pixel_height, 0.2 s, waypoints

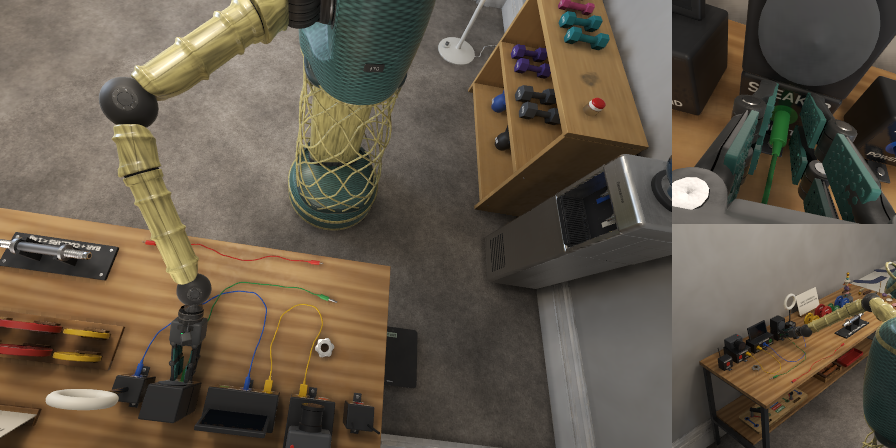R -313 992 -53, -11 44 -89, -99 0 12, 23. Base. Camera 1055, 10 92 37, 99 -11 0

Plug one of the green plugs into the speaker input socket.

R183370063500500500505 B500500500
